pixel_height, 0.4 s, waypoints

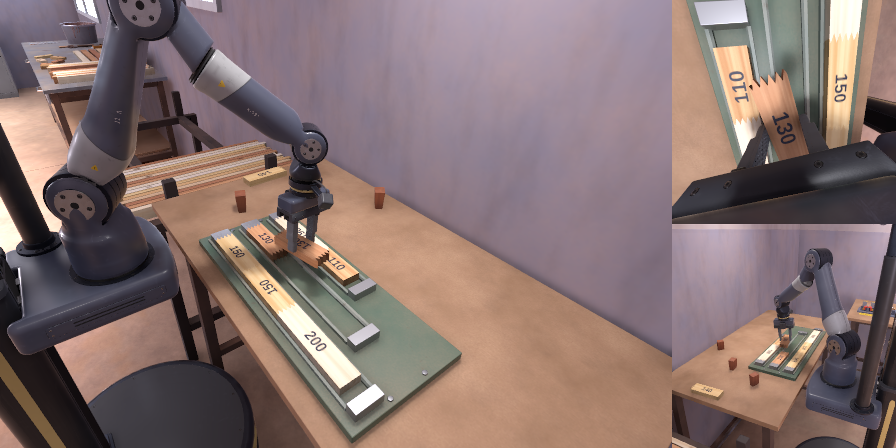R -65 499 694, -8 99 -9, -66 -12 -74, 45. Base. Camera 590, 1 54 84, 100 -2 0

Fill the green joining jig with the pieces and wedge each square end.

R296253080500523500490 B500500500
